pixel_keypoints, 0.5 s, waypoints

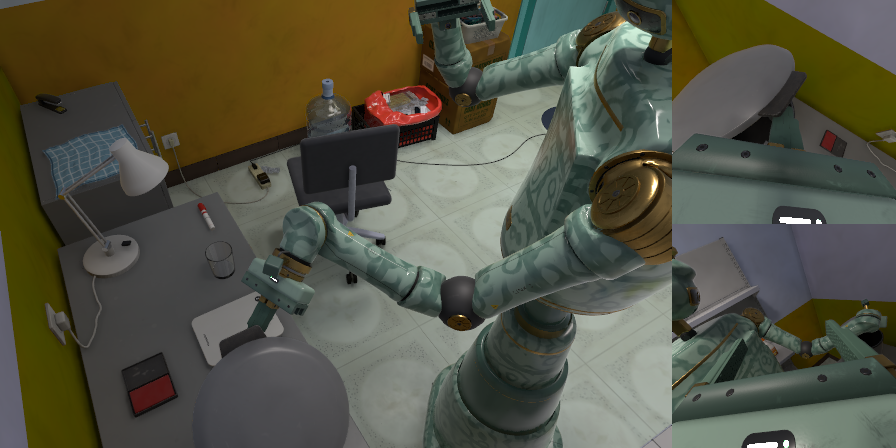R 204 -335 861, 1 76 -65, -98 13 14, 110. L -142 189 836, -48 88 0, -79 -43 43, 0. Camera 1941, -1 -70 -72

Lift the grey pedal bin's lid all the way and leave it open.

R606160500 L471582352424684352437699348
